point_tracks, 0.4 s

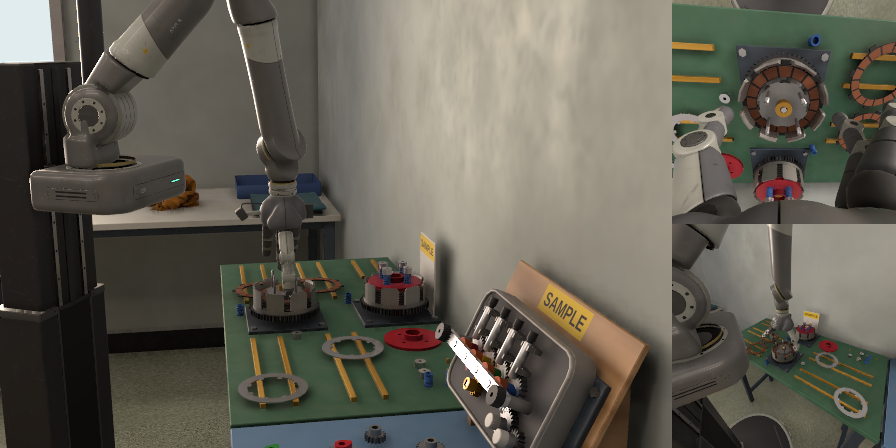R -113 105 1750, 1 97 25, -16 -25 96, 138, tips 0 -82 176, 30 124 157, 0 79 178, -30 124 157. Base. Camera 594, -1 -98 -22
0: (282.4, 217.9, 1.719)
1: (287.2, 282.3, 1.674)
2: (280.5, 260.3, 1.825)
3: (0.000, -0.082, 0.176)
4: (0.030, 0.124, 0.157)
5: (0.000, 0.079, 0.178)
6: (-0.030, 0.124, 0.157)
base: (0.000, 0.000, 0.000)

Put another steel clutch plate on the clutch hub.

0: (286.6, 202.9, 1.695)
1: (289.9, 265.8, 1.663)
2: (285.4, 248.5, 1.787)
3: (0.000, -0.071, 0.176)
4: (0.030, 0.124, 0.158)
5: (0.000, 0.061, 0.178)
